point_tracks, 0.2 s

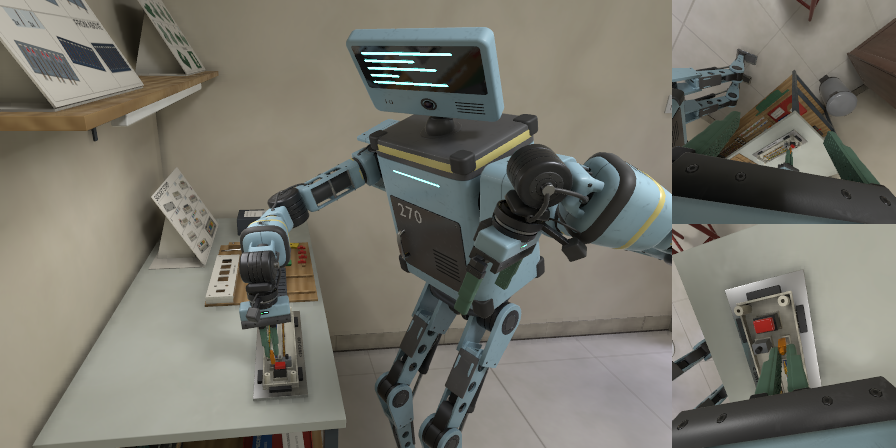R -151 295 1064, 10 96 26, -99 13 -10, 9. L 236 109 723, -18 84 51, -74 23 -63, 110. Base. Camera 715, 2 -94 -35
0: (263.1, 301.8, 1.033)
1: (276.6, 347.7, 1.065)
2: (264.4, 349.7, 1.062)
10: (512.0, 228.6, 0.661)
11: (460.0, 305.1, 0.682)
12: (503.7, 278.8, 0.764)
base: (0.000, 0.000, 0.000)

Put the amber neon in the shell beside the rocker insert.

0: (263.2, 303.7, 1.034)
1: (274.6, 349.6, 1.067)
2: (266.1, 350.9, 1.065)
10: (511.8, 228.6, 0.661)
11: (459.8, 305.1, 0.682)
12: (503.5, 278.8, 0.764)
